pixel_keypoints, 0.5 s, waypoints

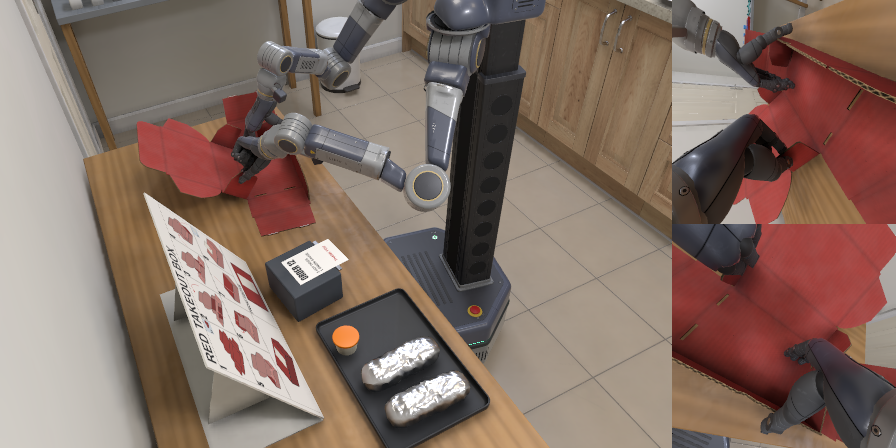R -168 -215 1555, 38 62 69, -89 45 8, 96, tips 15 -11 123, 21 105 125, 5 106 125, -12 106 122, -28 105 102. L -225 -113 1399, -57 70 42, 25 64 -72, 0, tips 15 -42 124, 16 -53 126, 6 -44 64, -10 -41 57, -21 -40 52. Base. Camera 916, -6 -74 -67

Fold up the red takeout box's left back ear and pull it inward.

R416334505456368503419398505t502502501i500502500m499515497r500500500l500499500 L450380518419435508417427508t506461475i509540473m500499498r499497498l500498498 B500500500
